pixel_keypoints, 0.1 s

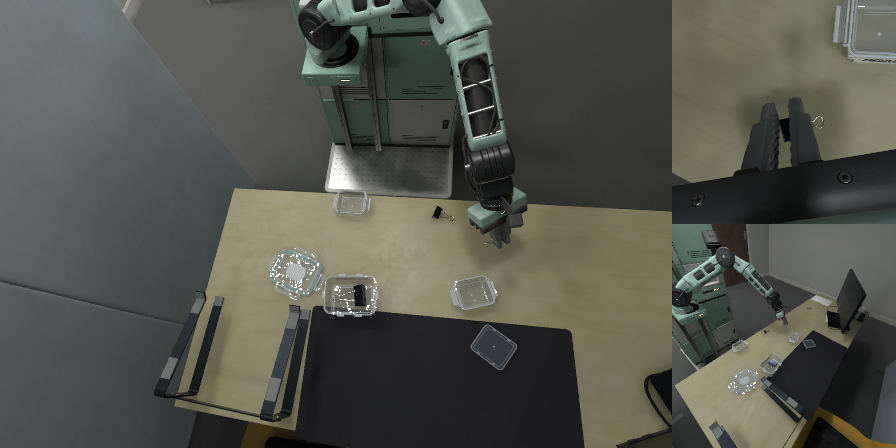R 382 38 837, 37 71 60, -88 48 -3, 11. Camera 908, -17 -38 -91

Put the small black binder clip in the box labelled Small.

R635451514644508513634514515
